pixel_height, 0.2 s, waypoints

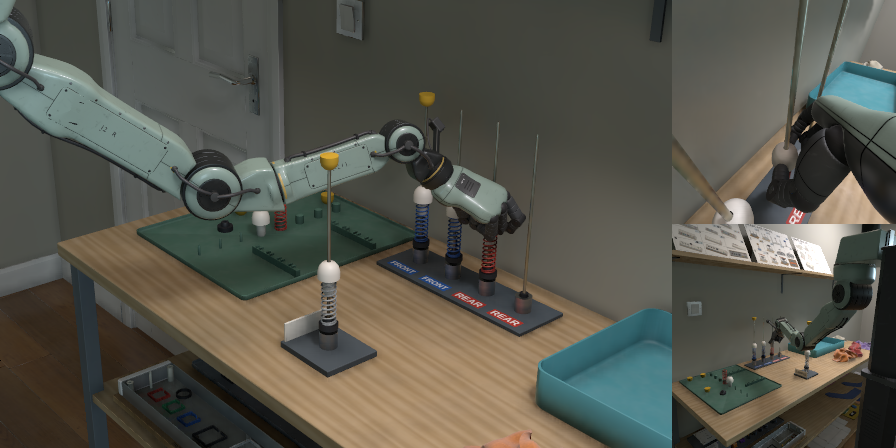R 294 806 1814, 27 86 43, 85 0 -53, 17, tips 22 31 129, 24 80 131, 8 54 75, -13 52 68. Base. Camera 947, 0 40 92, 100 -1 0

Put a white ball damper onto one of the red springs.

R491228142500500500485t500504498i501493497m500500500r500500500 B500500500
